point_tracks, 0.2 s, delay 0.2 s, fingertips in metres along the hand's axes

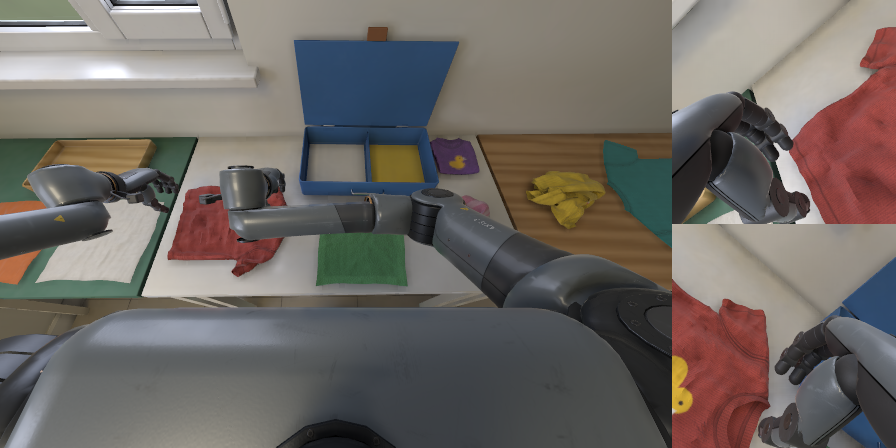R -183 -71 621, 1 45 89, -2 -89 45, 46, tips 17 15 124, 26 77 125, 6 78 125, -15 77 121. L -469 -70 623, -1 46 89, 1 89 -46, 45, tips 17 -16 124, 26 -78 125, 6 -77 125, -15 -77 121. Base. Head 0 63. Camera 624, 0 -45 -89
0: (254.6, 168.4, 0.514)
1: (267.4, 207.6, 0.606)
2: (270.1, 187.7, 0.636)
3 thumb: (0.017, 0.015, 0.124)
4 index: (0.026, 0.077, 0.125)
5 middle: (0.006, 0.078, 0.125)
6 ring: (-0.015, 0.077, 0.121)
10: (131.8, 168.8, 0.516)
11: (162.4, 207.8, 0.608)
12: (170.2, 188.1, 0.638)
13 thumb: (0.017, -0.016, 0.124)
14 index: (0.026, -0.078, 0.125)
15 middle: (0.006, -0.077, 0.125)
16 ring: (-0.015, -0.077, 0.121)
base: (0.000, 0.000, 0.000)
head: (-0.002, 1.099)

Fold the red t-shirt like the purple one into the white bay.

0: (255.9, 167.5, 0.536)
1: (268.0, 205.4, 0.629)
2: (270.5, 186.3, 0.658)
4 index: (0.026, 0.078, 0.125)
5 middle: (0.006, 0.079, 0.124)
6 ring: (-0.015, 0.078, 0.121)
10: (137.7, 169.6, 0.533)
11: (166.6, 207.3, 0.626)
12: (173.8, 188.1, 0.655)
15 middle: (0.006, -0.078, 0.124)
16 ring: (-0.015, -0.078, 0.121)
